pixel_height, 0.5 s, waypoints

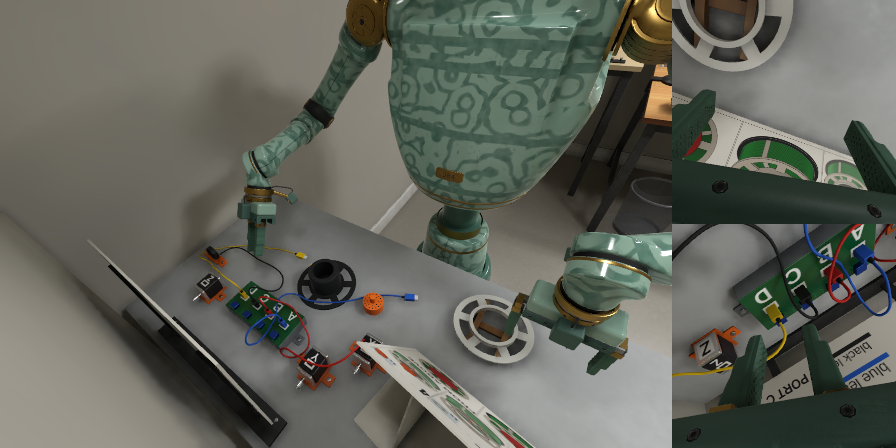R -276 556 528, -21 80 -55, 63 -32 -70, 32. L 284 547 241, 0 100 0, 80 0 -60, 110. Base. Camera 697, -9 68 72, 99 13 0

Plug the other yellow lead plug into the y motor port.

R267236132502529435500 L549344150 B500500500
